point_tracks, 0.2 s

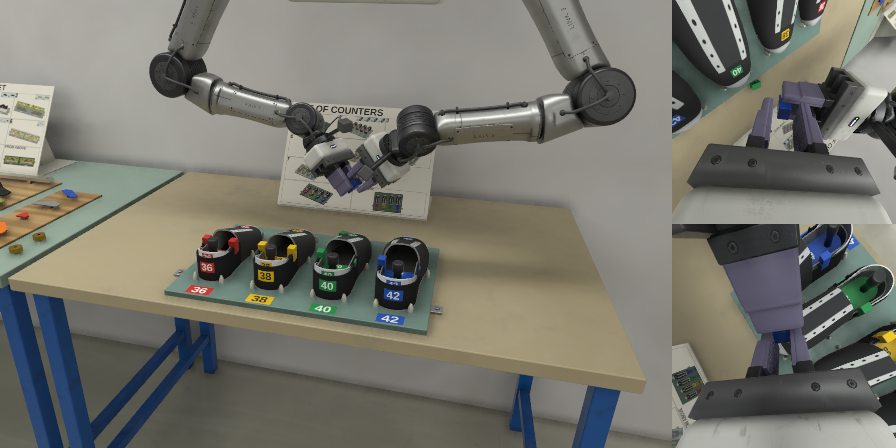R 26 -82 1131, 54 83 -13, -63 30 -72, 17. L 53 -95 1099, -57 46 68, -54 -84 12, 27. Base. Camera 538, 2 -92 -39
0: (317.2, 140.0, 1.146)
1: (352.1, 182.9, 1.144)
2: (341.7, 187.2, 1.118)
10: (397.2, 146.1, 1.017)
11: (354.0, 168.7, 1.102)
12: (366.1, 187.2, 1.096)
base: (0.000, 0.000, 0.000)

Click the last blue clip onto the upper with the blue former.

0: (317.2, 140.1, 1.146)
1: (349.8, 183.9, 1.138)
2: (344.2, 186.2, 1.124)
10: (394.4, 148.9, 1.024)
11: (351.7, 171.3, 1.108)
12: (363.7, 189.7, 1.103)
